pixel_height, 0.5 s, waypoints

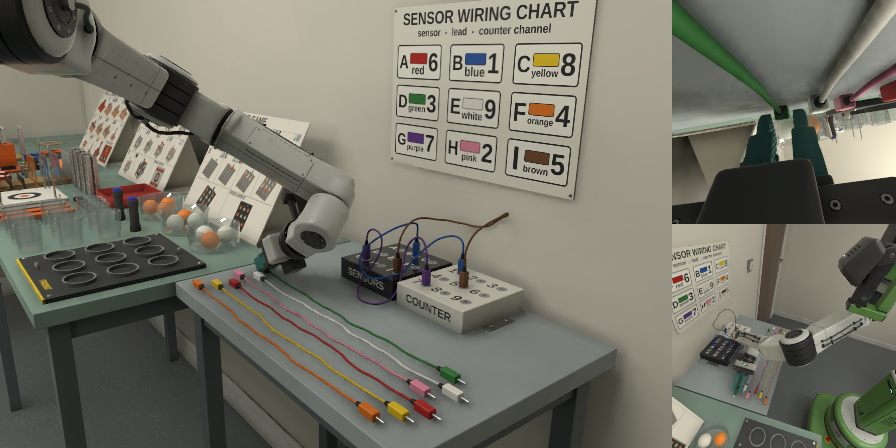R -137 395 1083, -50 55 67, -80 0 -60, 18. Base. Camera 418, 0 28 96, 100 0 0

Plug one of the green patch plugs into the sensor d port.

R266263020500500500482
